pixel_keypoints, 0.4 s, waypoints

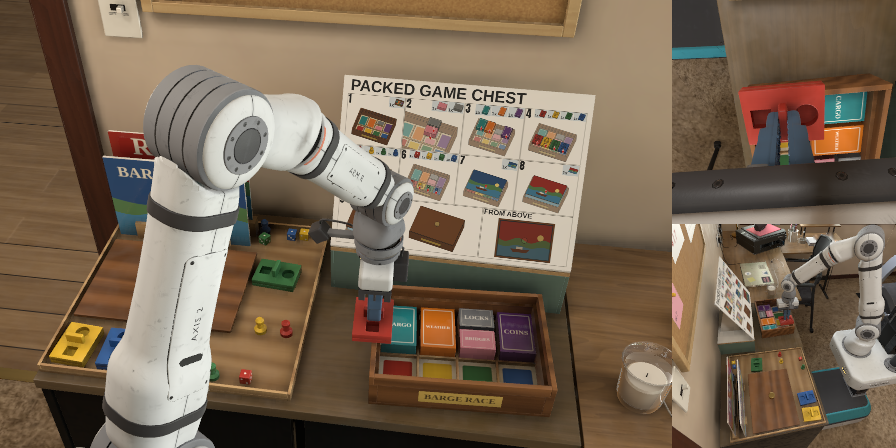R 59 132 1175, -1 77 64, 10 -64 77, 7. Base. Camera 1007, 0 -77 -64

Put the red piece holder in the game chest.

R572590535567678535568664530 B500500500
